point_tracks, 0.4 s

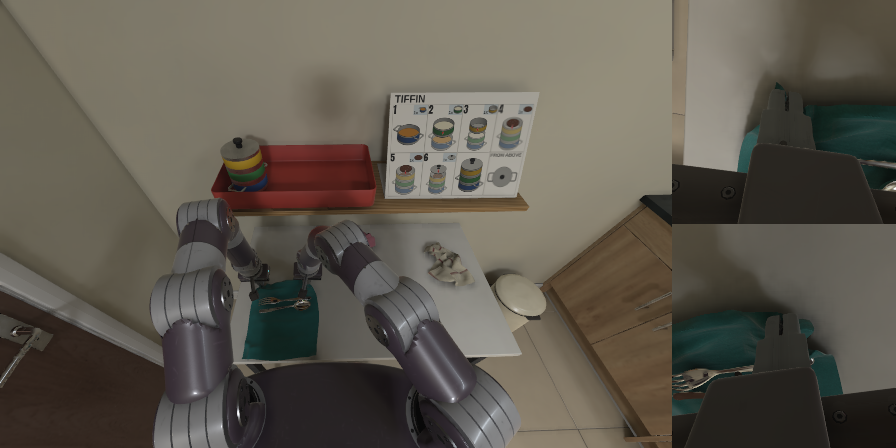R -110 210 939, -14 50 86, 99 4 14, 1. L -282 213 935, -5 48 87, 100 -2 6, 1. Base. Head 0 48. Camera 891, 0 -67 -74
0: (307.0, 267.9, 0.836)
1: (302.7, 278.8, 0.937)
2: (308.4, 278.9, 0.940)
10: (251.9, 269.7, 0.830)
11: (262.6, 279.8, 0.936)
12: (256.8, 280.0, 0.935)
base: (0.000, 0.000, 0.000)
head: (-0.001, 0.838)

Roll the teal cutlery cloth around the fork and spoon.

0: (309.8, 275.1, 0.810)
1: (302.8, 282.1, 0.915)
2: (308.3, 282.3, 0.919)
10: (250.4, 278.2, 0.801)
11: (260.9, 283.3, 0.913)
12: (255.2, 283.4, 0.911)
